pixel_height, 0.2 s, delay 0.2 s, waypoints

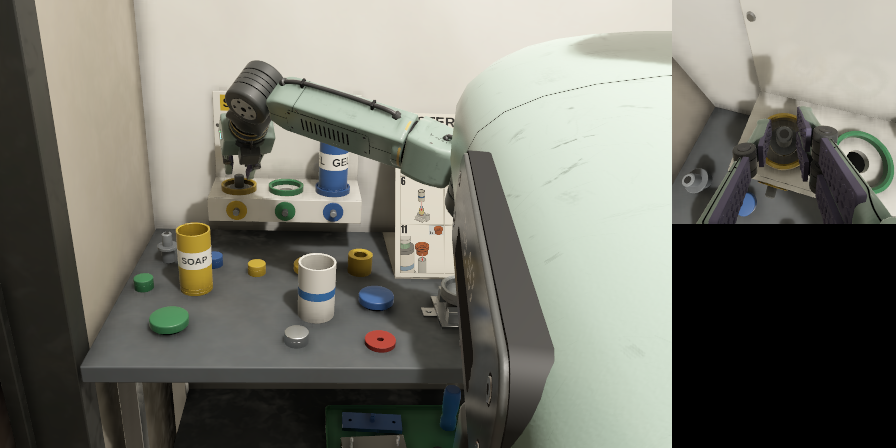R -163 353 1030, -22 69 69, 95 0 30, 25. Camera 518, 2 41 91, 100 -4 0

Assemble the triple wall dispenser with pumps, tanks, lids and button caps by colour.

R236166184500499500543
